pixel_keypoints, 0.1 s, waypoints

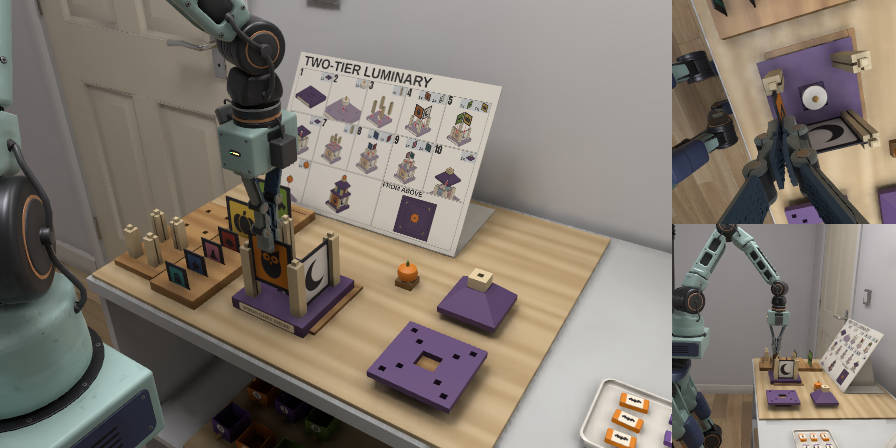R -98 19 920, 2 85 52, 56 -44 70, 1. Base. Camera 1447, -3 -85 -53

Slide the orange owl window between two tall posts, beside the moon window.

R426423509429535511436527508 B500500500
